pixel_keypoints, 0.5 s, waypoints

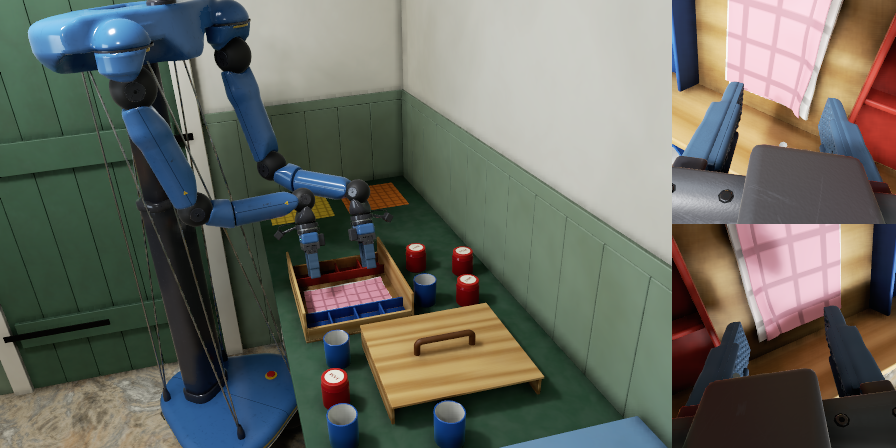R -66 148 1713, 15 99 2, 15 0 -99, 60. L 101 122 1738, 15 99 2, -15 0 99, 60. Base. Camera 955, -8 -90 -44

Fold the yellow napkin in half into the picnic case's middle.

R469483471474539484480546479 L525468480526522491534529487 B500500500
